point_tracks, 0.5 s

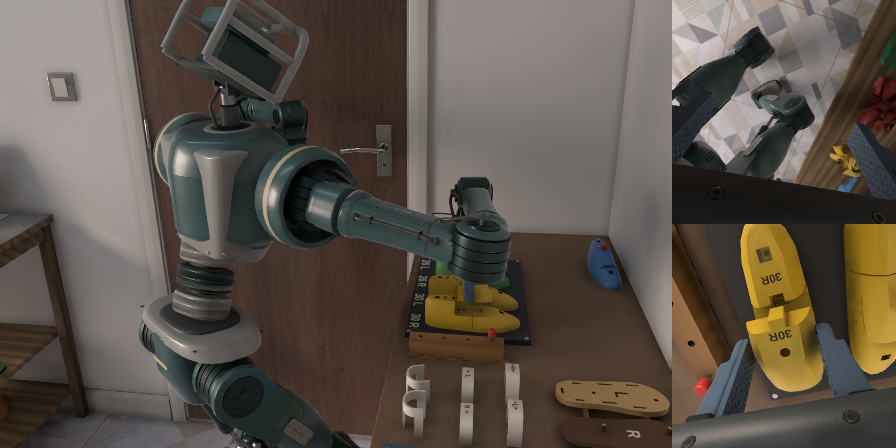R 272 134 1357, 4 93 37, 23 -36 90, 50. L -95 -53 1580, 5 93 36, 99 0 -13, 110. Base. Camera 716, -4 -93 -36
0: (470.7, 234.3, 1.313)
1: (467.7, 296.6, 1.325)
2: (469.3, 281.1, 1.388)
10: (291.4, 151.6, 1.537)
11: (322.2, 200.5, 1.572)
12: (268.3, 200.8, 1.588)
base: (0.000, 0.000, 0.000)

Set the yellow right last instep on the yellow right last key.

0: (468.6, 235.2, 1.316)
1: (466.4, 296.0, 1.333)
2: (467.7, 283.5, 1.385)
